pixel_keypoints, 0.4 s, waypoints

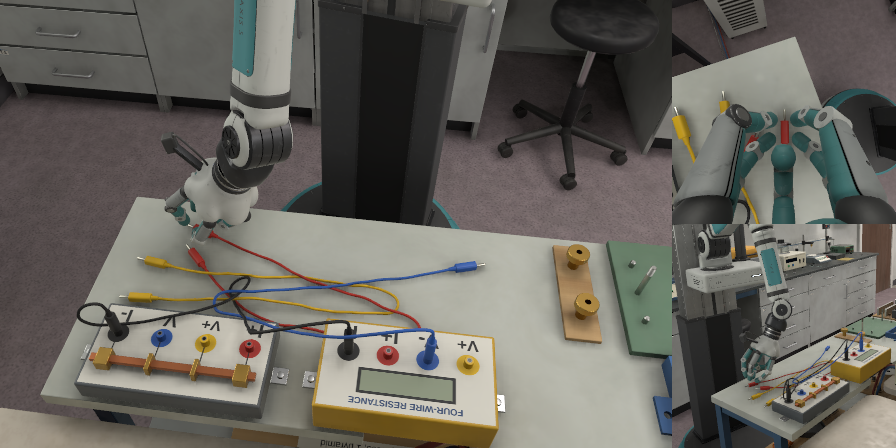R -208 -5 945, -45 40 80, 89 11 44, 28, tips 0 -26 146, 25 -9 147, 11 15 147, 12 -17 93, -18 -6 146. Base. Camera 739, 1 -66 -75

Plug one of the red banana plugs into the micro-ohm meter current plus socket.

R392455517353502514385507516t500500500i501500500m500500500r500500500l500500499 B500500500
